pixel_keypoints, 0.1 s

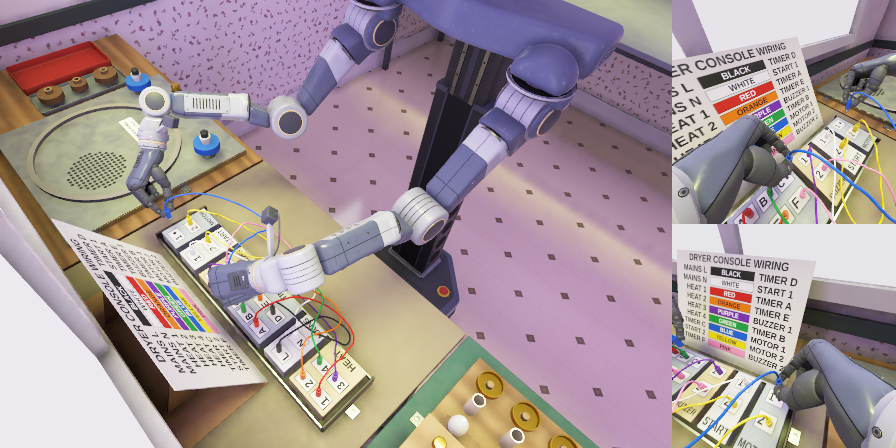R -391 -34 1008, 38 82 43, -66 56 -50, 0, tips 15 37 124, 16 57 126, 7 45 63, -10 43 57, -22 42 51. L -219 102 896, -25 9 96, 94 -20 26, 0, tips 13 -37 124, 17 -57 126, 7 -45 63, -11 -43 56, -22 -42 51. Base. Camera 920, 7 -62 -78

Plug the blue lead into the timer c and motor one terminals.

R303420519335483518328490518t502512496i502488496m500500499r500501499l500500500 L393591527397585523387589523t503484494i502516494m500500500r500500500l501500500 B500500500
